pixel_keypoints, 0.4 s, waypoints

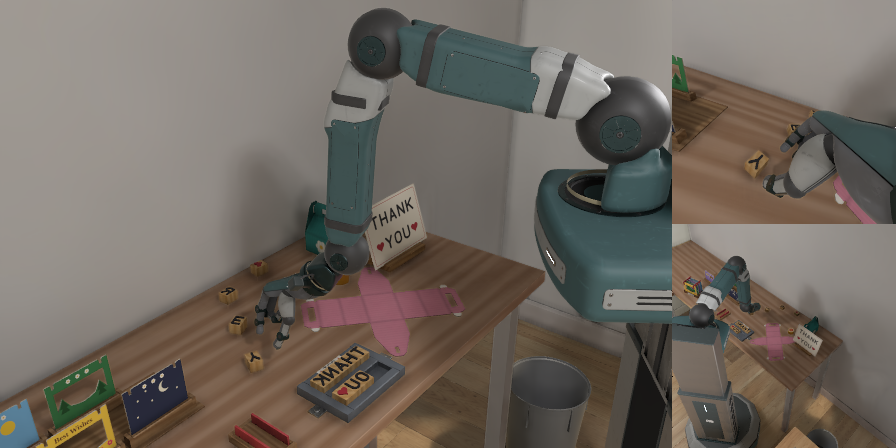R -123 203 1280, -29 94 19, -63 -33 71, 26, tips 15 18 124, 15 76 126, 6 44 74. Base. Camera 811, -3 -89 -45

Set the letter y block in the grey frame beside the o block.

R449590501426684495416667494t500500500i500500500m500500499 B500500500
